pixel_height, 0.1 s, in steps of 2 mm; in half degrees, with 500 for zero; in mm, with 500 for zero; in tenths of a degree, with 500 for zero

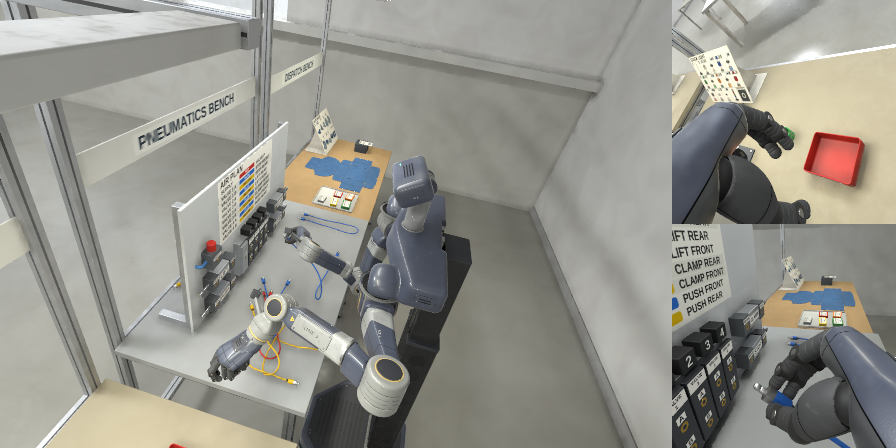R -67 933 1241, -57 69 44, 33 -30 90, 9, tips 15 35 124, 24 59 125, 5 58 125, -10 43 56, -22 42 51. L -151 889 583, -4 100 -3, 87 5 50, 50, tips 15 -15 125, 24 -80 126, 7 -79 126, -10 -40 66, -21 -39 59. Base. Camera 2047, 8 55 83, 99 -14 0

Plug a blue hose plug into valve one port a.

R282239547484499497491t501524491i498489496m500489495r500500500l501499500 L230370579i500499499r500499500l501500499 B500500500
